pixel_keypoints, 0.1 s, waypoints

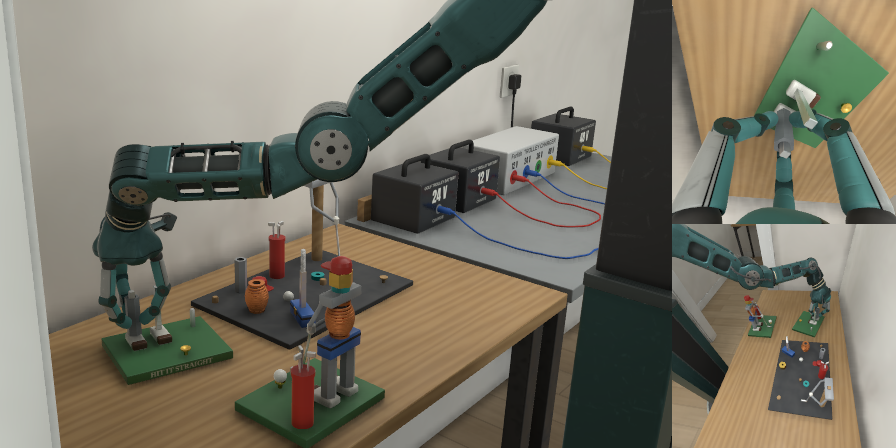R -302 134 1209, -1 95 32, 52 28 -81, 16, tips 0 -17 152, 14 8 152, -14 8 152. Camera 606, 2 -94 -34

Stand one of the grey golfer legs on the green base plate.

R292521499294627502302642499t500499500i500500500m499500500
